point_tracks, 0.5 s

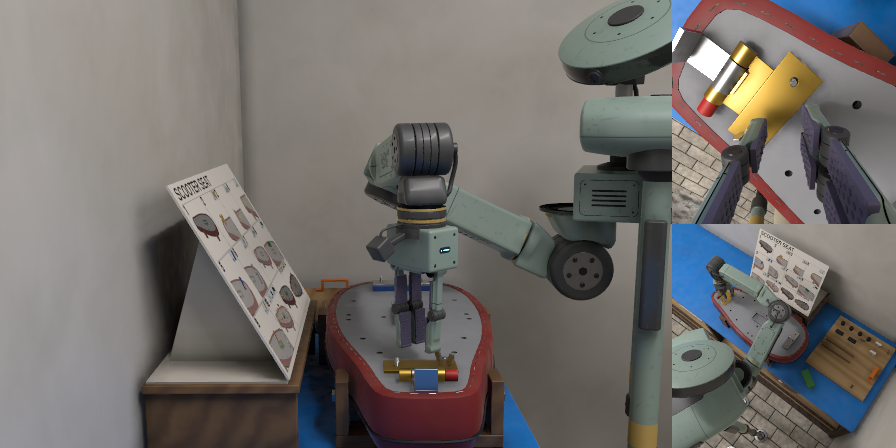R 114 147 954, 2 99 15, -60 -11 79, 29. Base. Camera 451, -2 -99 -15
0: (420.7, 245.0, 0.936)
1: (433.8, 338.3, 0.934)
2: (408.1, 329.8, 0.973)
base: (0.000, 0.000, 0.000)

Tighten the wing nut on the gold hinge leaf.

0: (448.9, 246.9, 0.936)
1: (461.8, 340.1, 0.935)
2: (435.0, 331.4, 0.974)
